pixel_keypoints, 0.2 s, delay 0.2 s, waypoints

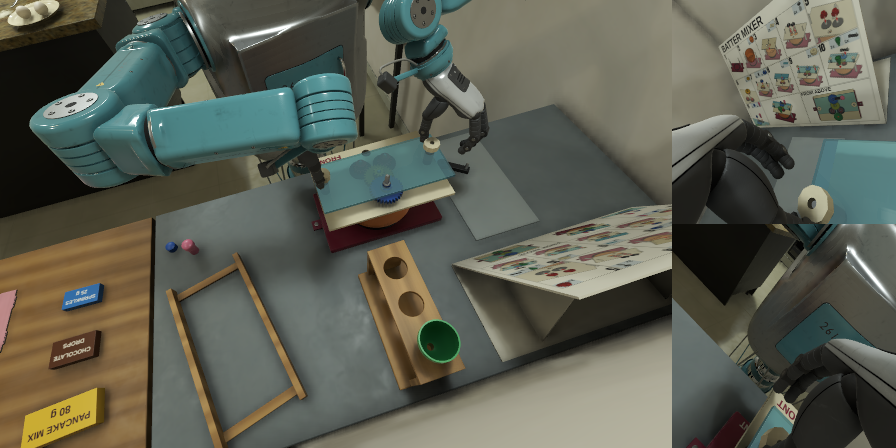R -47 -105 560, 9 50 86, -36 -79 49, 55, tips 12 7 124, 24 77 125, 6 77 125. L 209 -156 565, 8 50 86, -91 -31 26, 56, tips 18 -6 125, 24 -77 125, 7 -77 125. Base. Camera 603, -8 -49 -87

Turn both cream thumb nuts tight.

R461326518478423520467386511t506509500i500500500m500500500 L639292490600371490637385494t493491499i500499500m499499500 B500500500
